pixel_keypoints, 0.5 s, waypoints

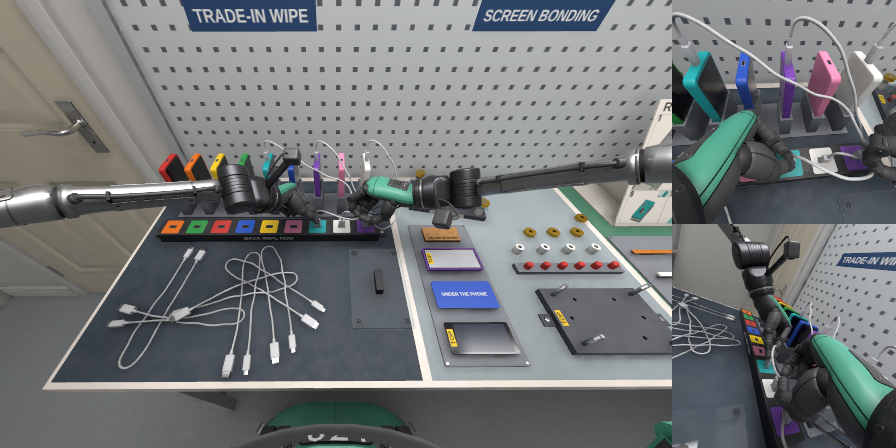R 46 -15 549, -52 55 66, -76 -64 -6, 0, tips 18 38 107, 19 51 108, 6 45 63, -10 43 56, -22 42 51. L -54 -21 589, 60 55 58, 20 60 -77, 0, tips 14 -35 125, 18 -44 123, 6 -44 68, -10 -42 61, -21 -41 55. Base. Head 0 43. Camera 486, 0 -67 -74

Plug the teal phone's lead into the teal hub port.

R555435504523492503516483503t500502498i500500499m500500505r500499504l501498502 L441438504477490503476483503t502487497i501504499m500500500r500500500l500500500
